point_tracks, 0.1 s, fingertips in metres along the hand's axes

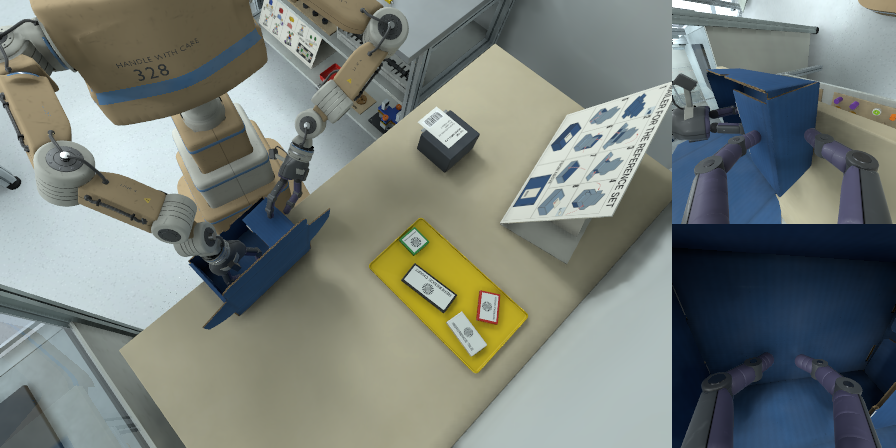R -212 118 1071, 31 37 88, 69 -72 6, 24, tips 0 -20 146, 0 20 146. L -143 -33 1084, -36 86 36, 48 -16 86, 50, tips 0 32 146, 0 -34 147. Base. Camera 1860, -1 -37 -93
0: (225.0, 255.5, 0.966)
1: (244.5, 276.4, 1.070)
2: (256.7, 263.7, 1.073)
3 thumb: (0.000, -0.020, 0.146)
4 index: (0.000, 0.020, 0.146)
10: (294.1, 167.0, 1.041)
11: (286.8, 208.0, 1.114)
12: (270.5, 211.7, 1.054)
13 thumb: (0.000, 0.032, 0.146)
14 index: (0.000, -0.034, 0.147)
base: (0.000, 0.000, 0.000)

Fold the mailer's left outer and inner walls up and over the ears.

0: (225.2, 256.7, 0.974)
1: (243.0, 278.8, 1.078)
2: (258.6, 262.3, 1.081)
3 thumb: (0.000, -0.033, 0.149)
10: (294.2, 167.5, 1.042)
11: (285.3, 208.7, 1.110)
12: (272.6, 211.7, 1.063)
13 thumb: (0.000, 0.031, 0.146)
14 index: (0.000, -0.026, 0.146)
